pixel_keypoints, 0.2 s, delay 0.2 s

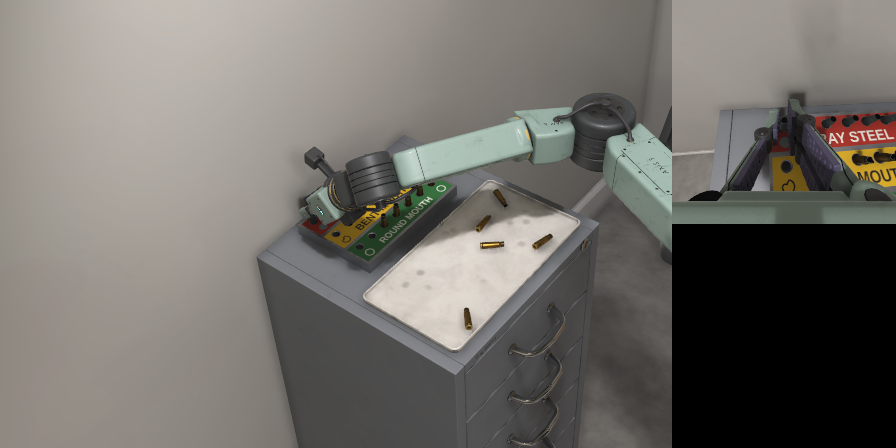R -41 -26 1739, -39 16 91, 71 -57 41, 9. Base. Camera 1998, -10 -73 -68

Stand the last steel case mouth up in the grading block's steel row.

R503459502467488501483468503 B500500500
